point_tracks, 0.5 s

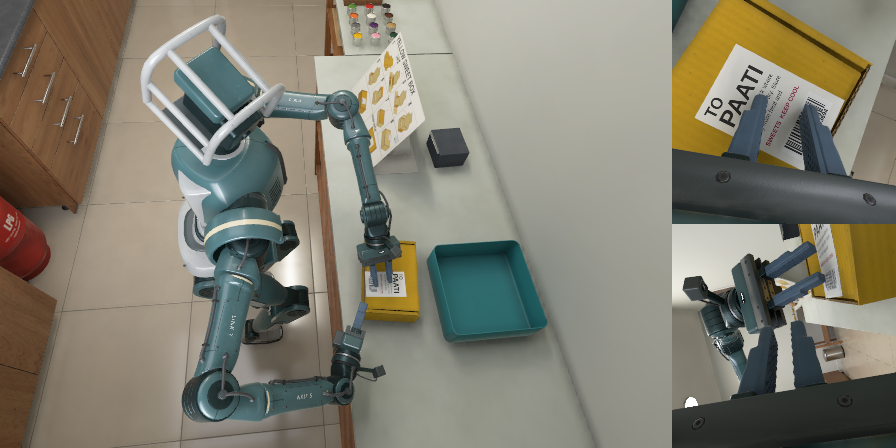R 68 220 1030, 31 -77 56, -7 56 82, 14. L 131 157 1127, 15 88 46, -96 24 -14, 30. Base. Camera 1142, 6 -49 -87
0: (347.7, 352.7, 0.964)
1: (362.1, 305.7, 1.016)
2: (360.5, 310.9, 1.044)
10: (376.9, 242.5, 1.072)
11: (373.1, 281.2, 1.124)
12: (389.8, 276.5, 1.131)
base: (0.000, 0.000, 0.000)

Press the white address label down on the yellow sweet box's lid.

0: (347.8, 352.7, 0.964)
1: (362.2, 305.7, 1.016)
2: (360.6, 310.9, 1.044)
10: (375.1, 244.7, 1.084)
11: (371.3, 283.0, 1.135)
12: (387.8, 278.4, 1.142)
